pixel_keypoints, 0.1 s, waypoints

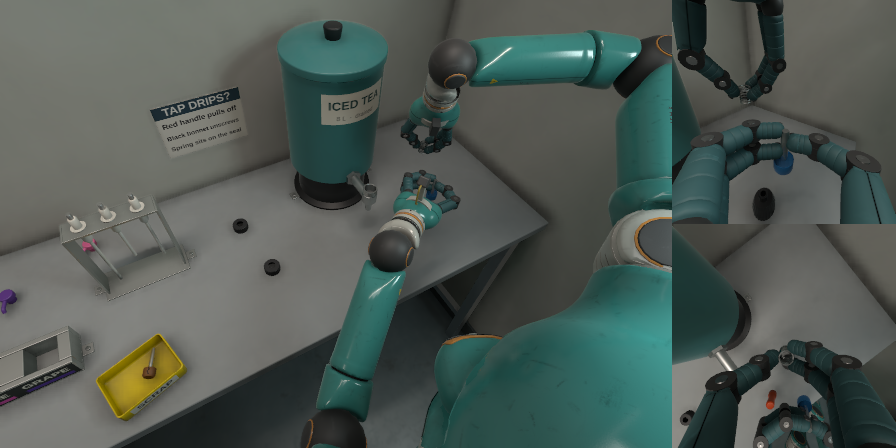R 185 -172 808, 3 32 95, 99 9 -6, 7, tips 0 -13 146, 12 12 146, -12 11 147. L 206 -87 784, 49 -57 66, 87 40 -30, 1, tips 0 10 128, 12 -8 130, -12 -8 129. Base. Camera 756, 1 -62 -78

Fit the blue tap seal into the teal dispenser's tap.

R598327500580379500590379500t500506498i500496498m500494498 L535465519568425513556417516t500484489i500515491m500514491 B500500500
